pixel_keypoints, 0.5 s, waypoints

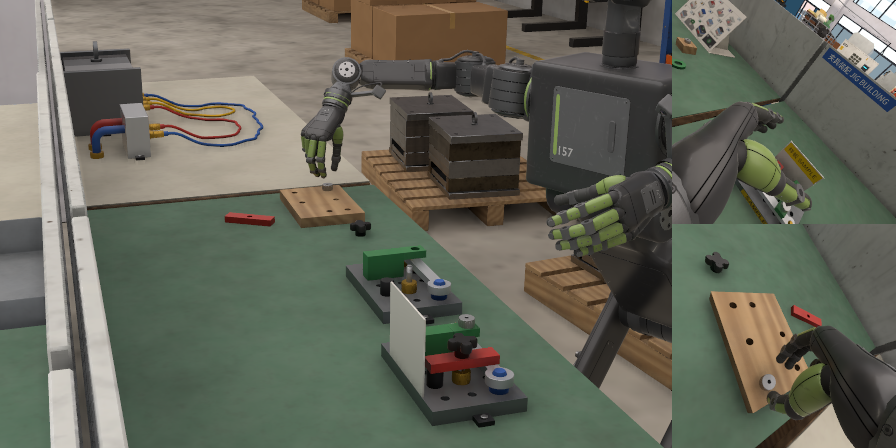R -20 -125 2311, 2 94 33, -56 28 -78, 39, tips 15 20 124, 24 73 125, 6 73 125, -10 41 66, -21 39 60. L 306 -16 1398, -91 23 34, 26 -31 91, 96, tips 15 12 123, 21 -106 124, 4 -106 125, -13 -107 122, -28 -104 102. Base. Camera 710, -1 -94 -33

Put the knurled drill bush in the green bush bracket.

R489360505497433503485440507t500505500i500493500m500491500r500500500l500500500 L810449500724463500718500500 B500500500
